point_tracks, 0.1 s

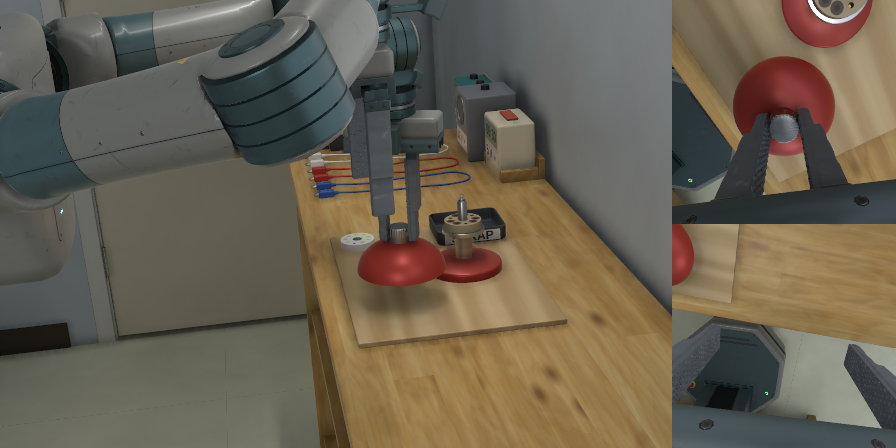R 41 -44 1274, 8 93 35, 14 33 -93, 128. L 88 9 1550, 8 93 35, 96 2 -27, 29. Camera 1423, -8 -93 -35
0: (363.3, 80.7, 1.233)
1: (360.2, 165.5, 1.343)
2: (382.5, 204.6, 1.205)
10: (393.1, 146.0, 1.508)
11: (415.6, 229.5, 1.543)
12: (381.0, 228.8, 1.557)

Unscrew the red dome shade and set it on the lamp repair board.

0: (363.1, 80.9, 1.233)
1: (360.2, 165.6, 1.343)
2: (382.5, 204.7, 1.205)
10: (392.5, 175.1, 1.520)
11: (404.8, 257.4, 1.558)
12: (391.0, 256.7, 1.565)
